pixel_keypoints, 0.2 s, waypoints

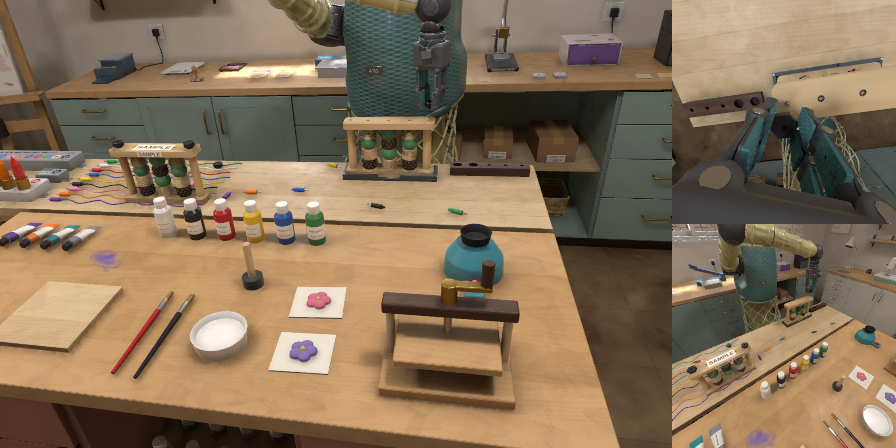R 247 -322 1315, 8 86 51, -81 -25 54, 27. Base. Camera 1467, -7 -86 -51

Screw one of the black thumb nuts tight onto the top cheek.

R593246500596317505589316494 B500500499
